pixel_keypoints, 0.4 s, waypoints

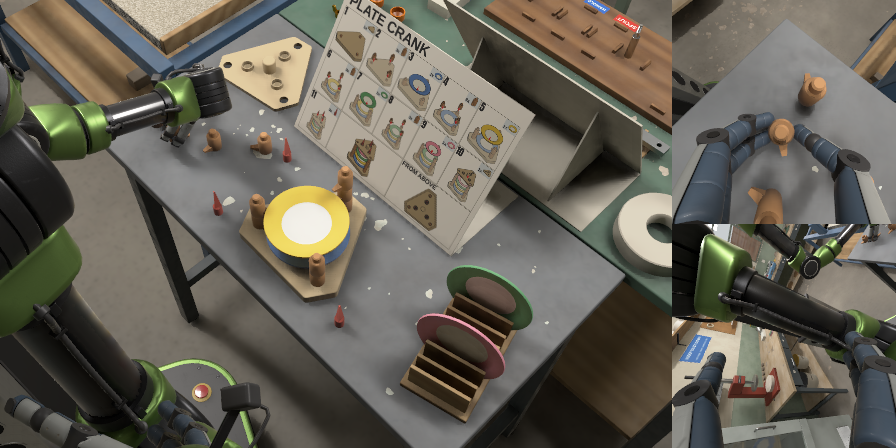R -188 158 613, -76 -30 58, 51 28 81, 126, tips 0 -75 146, 12 74 147, -12 74 147. L -316 -189 1484, -50 40 77, 17 -82 54, 20, tips 0 17 145, 12 -19 146, -12 -20 147. Base. Camera 2019, 0 -55 -84

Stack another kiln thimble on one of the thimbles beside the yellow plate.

R365881500193778500330798500 L365297464345338465340353470t500494498i500505498m500507498 B500500500
